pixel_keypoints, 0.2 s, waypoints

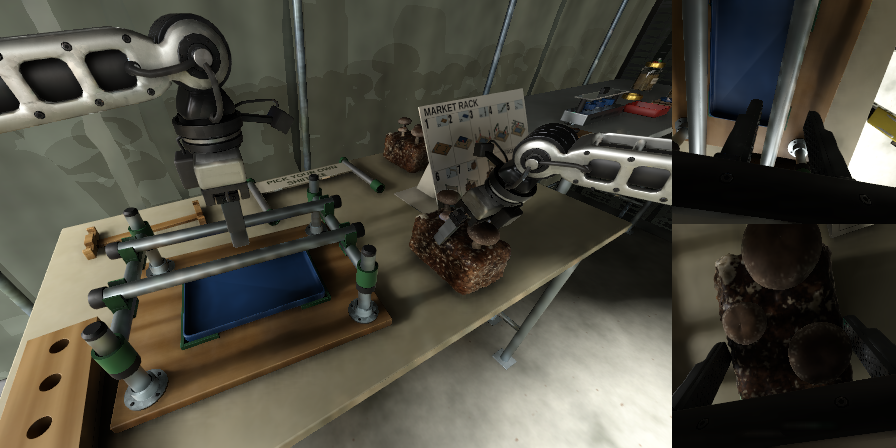R 253 10 558, -16 52 84, 90 -28 35, 105. L -138 4 392, 1 80 60, 38 55 -74, 40. Base. Camera 443, 0 -80 -60

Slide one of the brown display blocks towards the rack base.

R663452502599523498647495503 L379379501 B500500500
